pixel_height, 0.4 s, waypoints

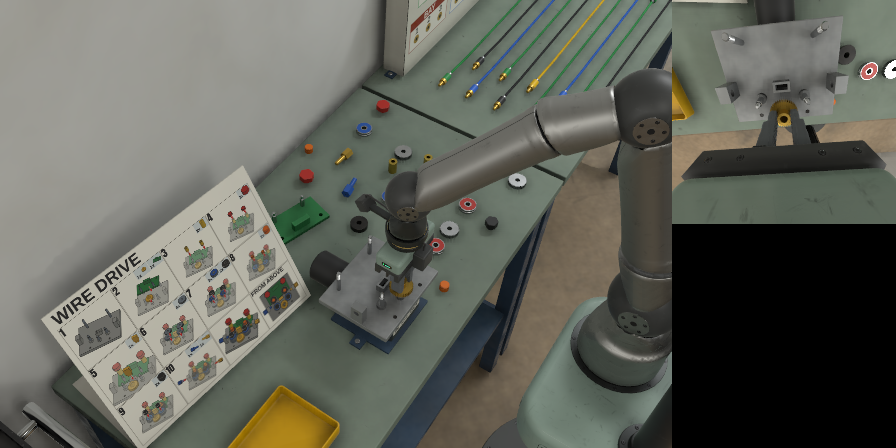R 104 1112 774, 0 100 0, 58 0 81, 18. Base. Camera 1249, -1 78 63, 100 1 0

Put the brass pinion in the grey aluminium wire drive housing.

R401283127500500500482
